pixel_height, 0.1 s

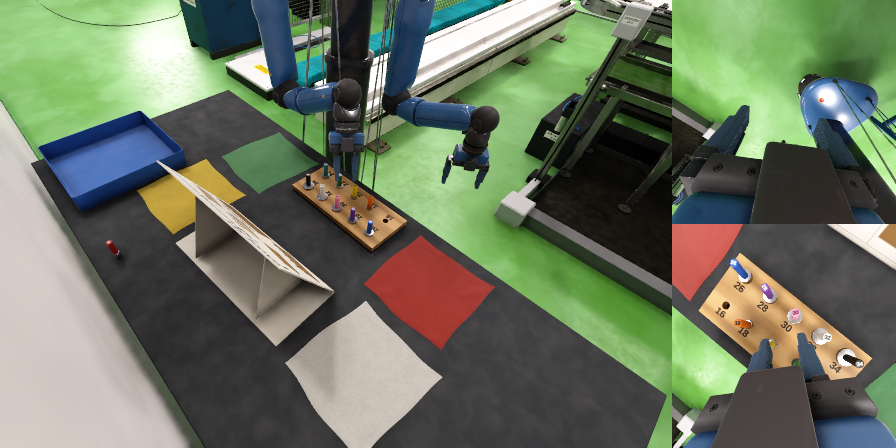R 50 676 782, 2 89 -45, -100 0 -4, 38. L 426 754 863, 0 100 0, -98 0 20, 94. Base. Camera 786, 2 75 66, 100 -3 0

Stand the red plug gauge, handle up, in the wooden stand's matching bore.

R329174110500503500500 L460180032 B500500500
